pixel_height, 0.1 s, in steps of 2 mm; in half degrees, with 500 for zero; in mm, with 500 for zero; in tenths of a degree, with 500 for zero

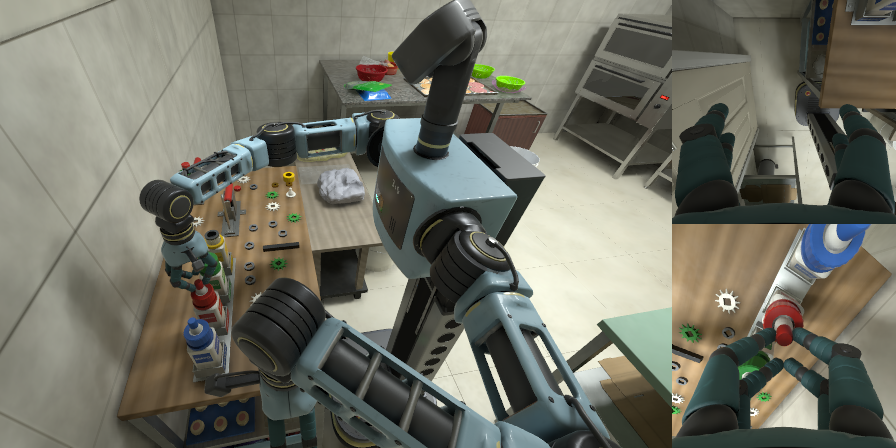R -300 580 448, -2 100 -2, -75 -3 -66, 14, tips 19 -15 131, 19 16 131, -19 7 128, -19 -8 128. L -41 489 154, 0 100 0, -18 0 98, 112, tips 19 66 131, 19 -66 131, -19 -66 131, -19 66 131. Base. Camera 1628, 3 66 75, 100 -5 0

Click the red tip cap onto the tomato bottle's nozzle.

R194277524500500500519t500489500i500510500m500513501r500487501 L291405570 B500500500
